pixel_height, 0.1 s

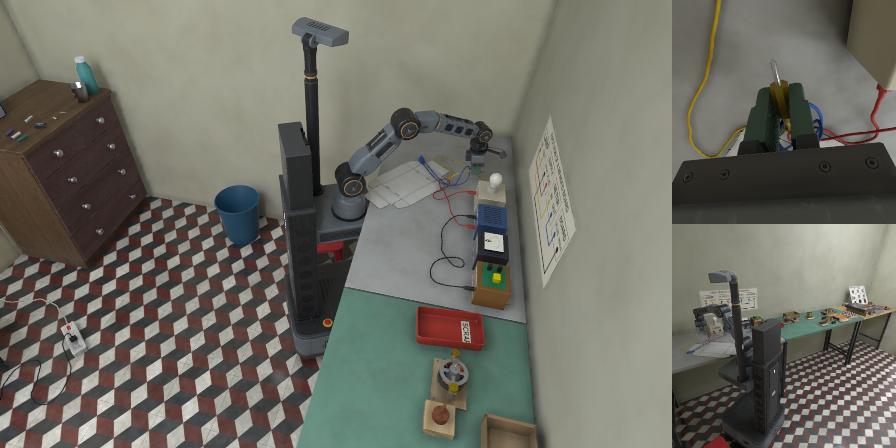R 612 1108 1507, 10 99 -2, -17 0 -98, 13. Base. Camera 1195, 0 69 72, 100 -1 0

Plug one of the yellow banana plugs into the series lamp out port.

R464169092500503500487 B500500500
